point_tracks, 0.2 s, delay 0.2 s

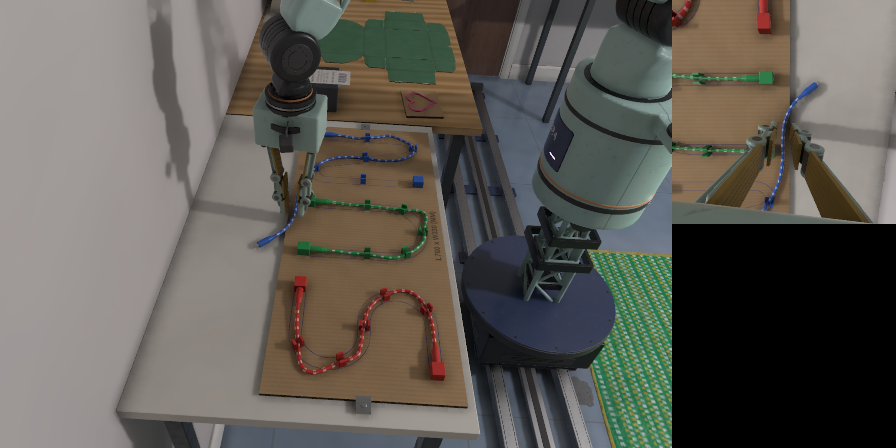R -90 -44 1067, -4 72 70, -98 -16 11, 23. Camera 757, 4 -72 -70
0: (291.0, 155.4, 0.984)
1: (302.2, 203.6, 1.065)
2: (281.9, 200.3, 1.069)

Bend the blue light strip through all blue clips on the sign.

0: (291.1, 163.1, 0.997)
1: (302.2, 210.0, 1.079)
2: (282.2, 206.8, 1.083)
